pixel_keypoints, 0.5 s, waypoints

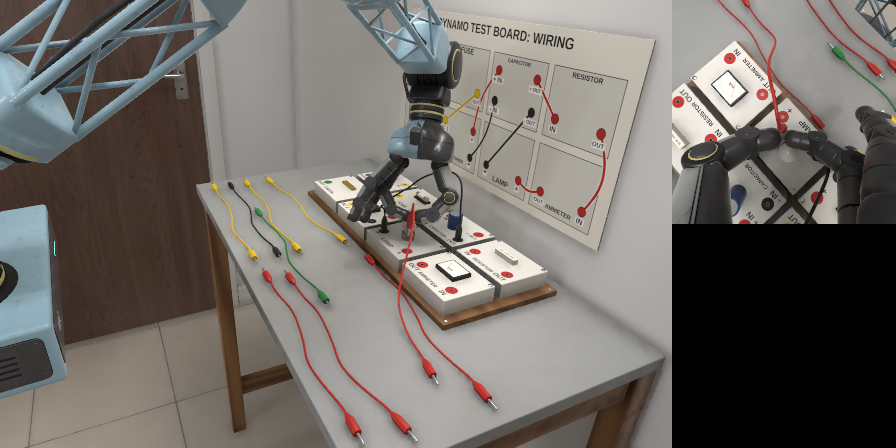R 134 -7 916, -15 99 5, -94 -15 32, 3, tips 0 -16 159, 30 96 175, 0 11 161, -30 94 177. Camera 503, 0 -89 -46

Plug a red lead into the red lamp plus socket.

R579416494574516493565514491t500506496i500498501m500491495r500500500
